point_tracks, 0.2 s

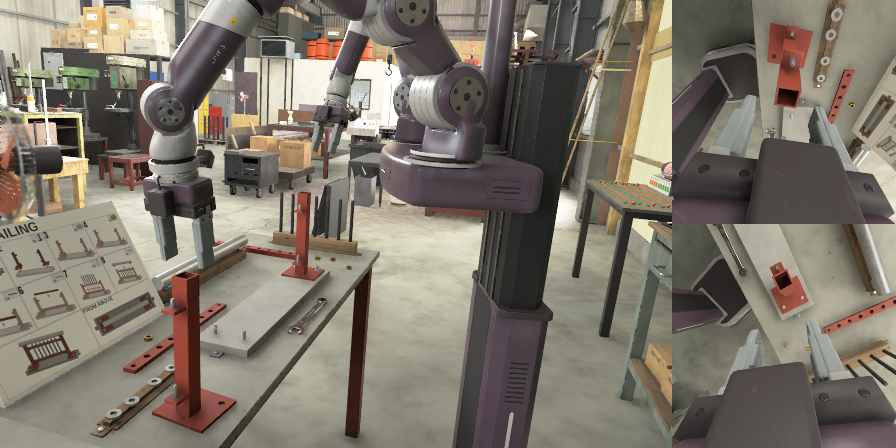R -36 -221 1434, -24 97 -5, -83 -18 53, 50. L -232 47 764, 1 93 37, -90 -14 40, 62. Base. Camera 527, 5 -97 -24
0: (332.6, 108.1, 1.440)
1: (332.5, 148.6, 1.416)
2: (312.9, 146.2, 1.453)
10: (175.8, 178.9, 0.720)
11: (165.9, 248.9, 0.780)
12: (207.2, 257.8, 0.747)
base: (0.000, 0.000, 0.000)

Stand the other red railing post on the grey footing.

0: (332.8, 108.0, 1.440)
1: (332.8, 148.6, 1.415)
2: (313.1, 146.2, 1.452)
10: (175.0, 182.4, 0.722)
11: (164.6, 252.1, 0.782)
12: (206.3, 260.9, 0.750)
